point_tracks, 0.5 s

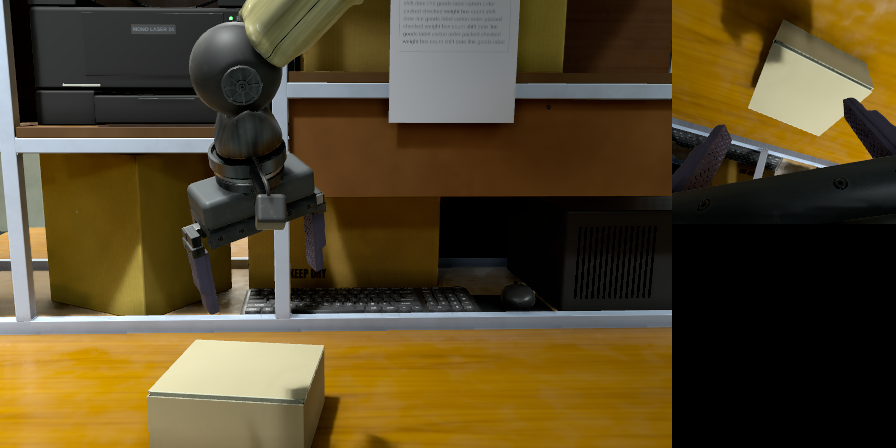R -74 55 655, 4 82 57, -85 33 -41, 110. Camera 388, 0 -98 -18
0: (249.7, 176.0, 0.587)
1: (317.4, 254.6, 0.682)
2: (204.5, 300.3, 0.629)

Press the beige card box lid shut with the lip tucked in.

0: (248.6, 175.9, 0.586)
1: (316.3, 254.7, 0.681)
2: (203.2, 300.5, 0.627)
